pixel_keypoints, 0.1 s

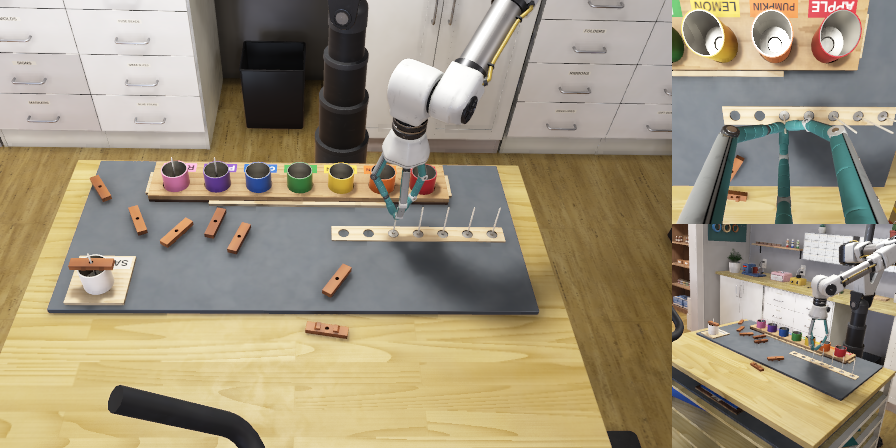R 119 -25 1243, -4 69 73, 88 37 -31, 0, tips 0 -5 199, 7 4 199, -5 2 200. Base. Camera 1818, 3 -69 -72

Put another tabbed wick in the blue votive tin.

R567402491t500502499i497498499m502499499 B500500500
